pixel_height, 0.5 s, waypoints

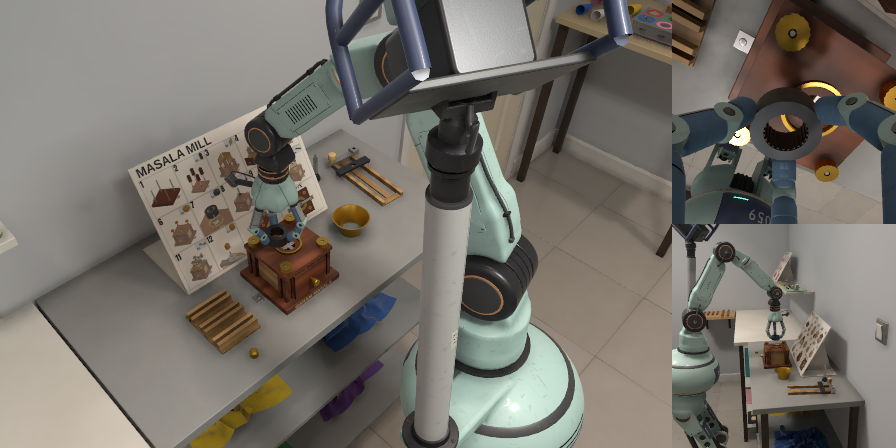R -109 887 919, -1 100 -1, 72 2 69, 44, tips 0 -28 147, 26 16 146, -26 15 146. Base. Camera 1049, 1 68 73, 100 -2 0

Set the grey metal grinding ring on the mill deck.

R288230145501499499485t500512496i487489495m514493495
